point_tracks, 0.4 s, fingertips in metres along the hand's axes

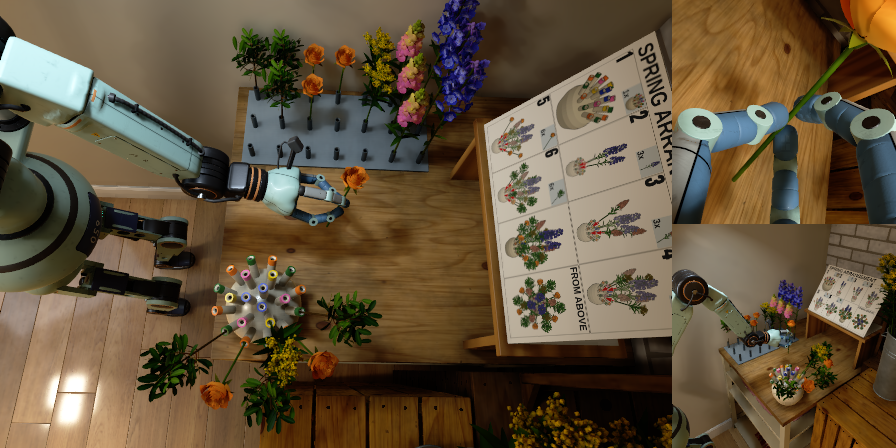R 6 -42 827, 92 18 36, 6 83 -55, 9, tips 0 -6 142, 12 9 147, -14 9 147. Base. Camera 955, 4 -32 -95
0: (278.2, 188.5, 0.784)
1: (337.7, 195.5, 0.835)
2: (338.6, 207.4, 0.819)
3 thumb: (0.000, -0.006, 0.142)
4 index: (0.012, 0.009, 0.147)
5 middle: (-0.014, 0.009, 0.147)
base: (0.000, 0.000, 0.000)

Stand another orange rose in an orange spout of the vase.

0: (278.9, 202.1, 0.750)
1: (335.7, 229.6, 0.797)
2: (333.8, 238.0, 0.785)
3 thumb: (0.000, 0.005, 0.136)
4 index: (0.009, 0.001, 0.144)
5 middle: (-0.012, 0.002, 0.144)
